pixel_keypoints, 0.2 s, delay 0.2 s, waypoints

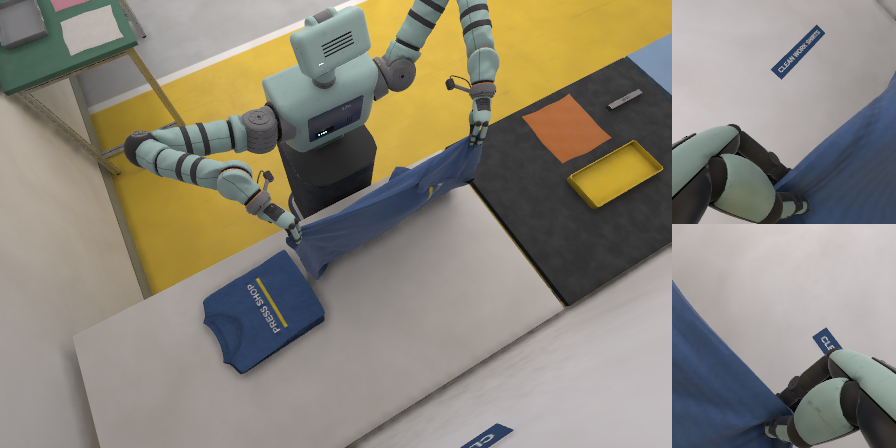R -94 36 873, 33 67 67, 72 28 -63, 0, tips 10 31 105, 18 39 104, 3 39 105. L 374 -223 967, 2 76 65, 0 -65 76, 0, tips 13 -29 105, 18 -41 105, 4 -40 106. Base. Camera 2051, -3 -36 -93

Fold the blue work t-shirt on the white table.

R440469500t507533483i496480488m501490494 L646312500634374500636379500t504465482i497521488m502512492 B500500500
